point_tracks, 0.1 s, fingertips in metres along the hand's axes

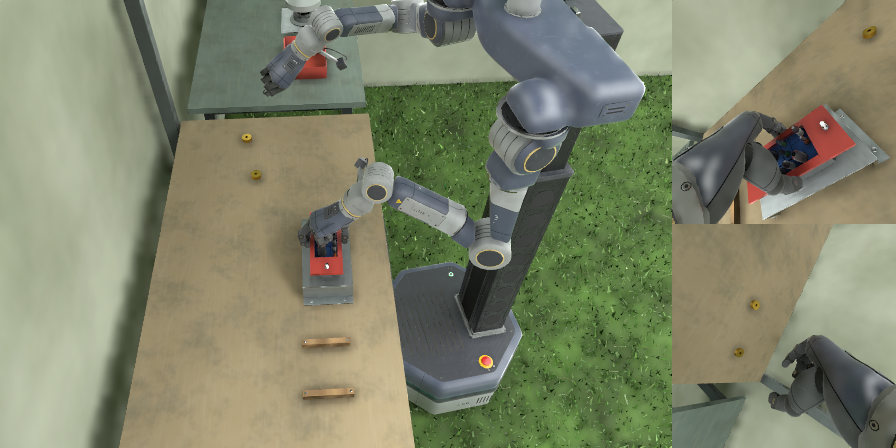R -176 -387 1526, -55 3 83, -43 84 -32, 28, tips 15 17 124, 15 77 126, 7 44 74, -10 40 66, -21 39 60. L -22 38 1343, 1 65 76, 100 -4 1, 73, tips 15 -6 125, 23 -94 127, 6 -93 125, -10 -43 56, -22 -42 51. Base. Camera 1154, -1 -63 -77
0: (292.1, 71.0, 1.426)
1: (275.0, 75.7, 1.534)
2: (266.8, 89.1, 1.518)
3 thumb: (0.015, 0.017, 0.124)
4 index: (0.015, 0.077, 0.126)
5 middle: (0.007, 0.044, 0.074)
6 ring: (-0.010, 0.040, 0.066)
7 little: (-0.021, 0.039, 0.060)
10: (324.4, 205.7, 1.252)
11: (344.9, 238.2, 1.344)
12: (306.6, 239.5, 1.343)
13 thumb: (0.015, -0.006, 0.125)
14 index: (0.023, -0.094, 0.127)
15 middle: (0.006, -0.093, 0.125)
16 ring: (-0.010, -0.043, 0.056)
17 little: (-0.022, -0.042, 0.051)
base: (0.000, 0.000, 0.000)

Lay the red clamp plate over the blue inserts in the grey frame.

0: (292.1, 71.0, 1.426)
1: (275.1, 75.7, 1.534)
2: (266.8, 89.0, 1.518)
10: (324.3, 205.5, 1.251)
11: (345.4, 238.1, 1.344)
12: (306.0, 239.4, 1.342)
13 thumb: (0.015, -0.004, 0.125)
14 index: (0.023, -0.096, 0.127)
15 middle: (0.006, -0.095, 0.125)
16 ring: (-0.010, -0.043, 0.055)
17 little: (-0.021, -0.042, 0.052)
